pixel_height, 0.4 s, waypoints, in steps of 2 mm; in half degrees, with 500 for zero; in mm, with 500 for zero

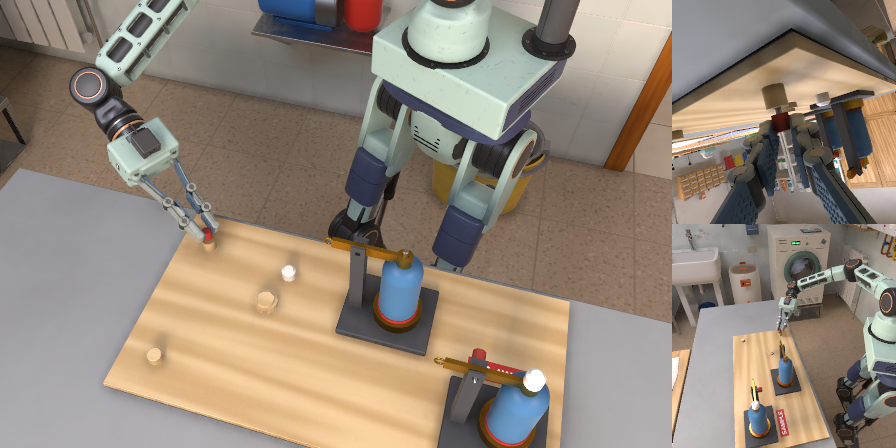R -211 767 594, 63 39 -67, 73 -1 68, 14. Camera 1687, 0 79 61, 100 0 0

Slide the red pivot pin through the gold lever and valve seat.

R199217469500499501493
